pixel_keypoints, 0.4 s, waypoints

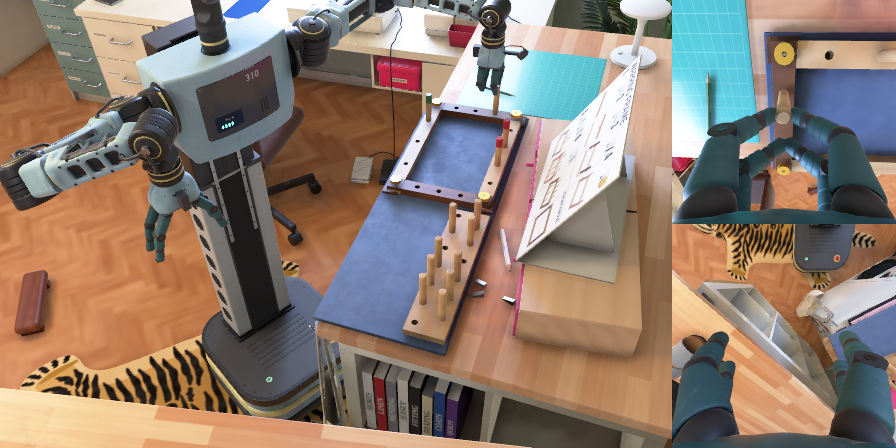R -275 16 1232, 9 72 69, 78 -47 40, 112, tips 19 -66 131, 19 66 131, -19 66 131, -19 -66 131. L 416 -370 1815, 10 70 70, -38 68 -63, 8, tips 19 12 130, 19 -13 130, -19 -3 127, -19 6 128. Base. Camera 2049, -9 -72 -69

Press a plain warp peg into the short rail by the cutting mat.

R334437500319538500381487500t500500500i500500500m500500500r500500500 L654243507650305507652298505t500475486i500537474m500528479r500471479 B500500500
